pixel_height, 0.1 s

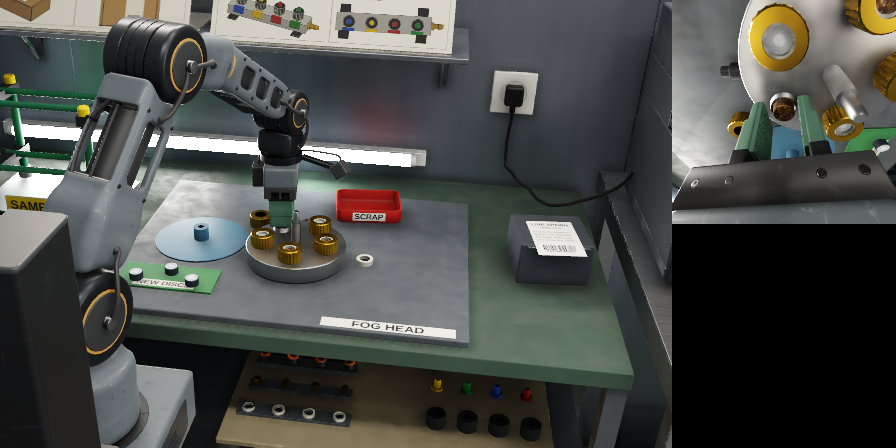R -76 627 1224, 0 100 0, 0 0 -100, 30. Base. Camera 698, 1 47 88, 100 -3 0

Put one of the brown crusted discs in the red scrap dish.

R281216064
